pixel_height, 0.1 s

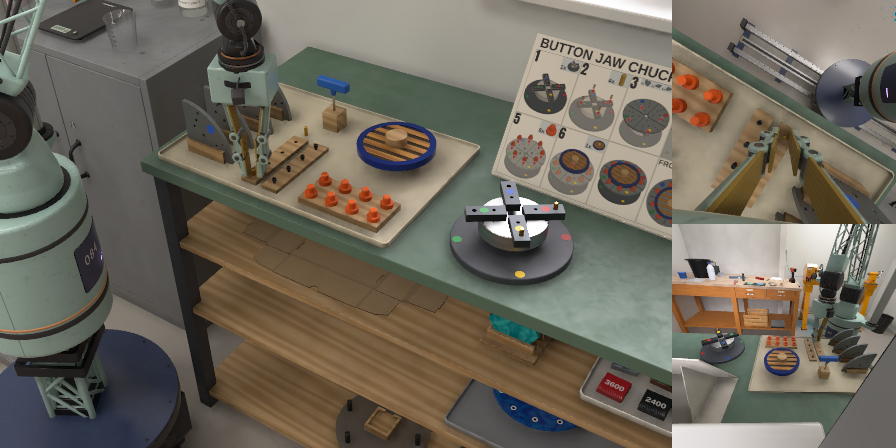R -209 982 1456, -1 100 -1, -98 0 20, 21. Base. Camera 1025, -2 62 78, 100 4 0

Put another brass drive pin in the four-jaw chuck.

R252163042501500500500 B500500500
